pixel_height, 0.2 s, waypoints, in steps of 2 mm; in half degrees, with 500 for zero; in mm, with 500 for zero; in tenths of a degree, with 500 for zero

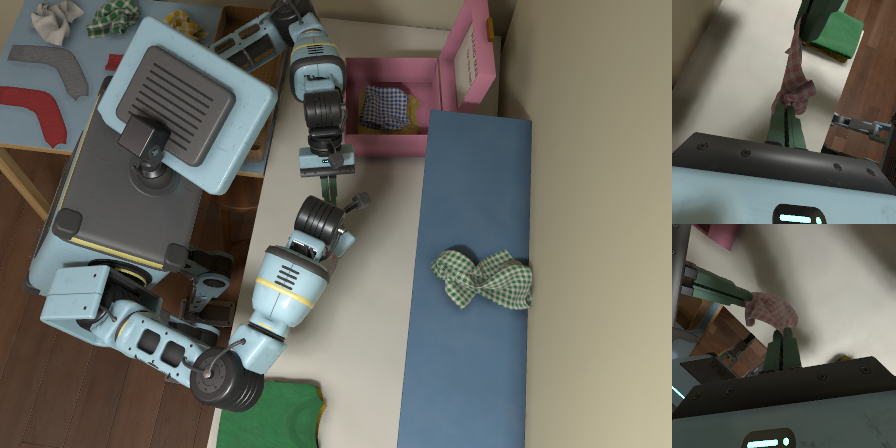R -21 1284 604, 7 95 31, 73 16 -66, 2. L -22 1323 698, 6 82 -57, -100 3 -7, 2. Base. Camera 2399, -1 90 44, 100 1 0

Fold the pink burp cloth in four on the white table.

R327236565492512510498 L326210536492497499503
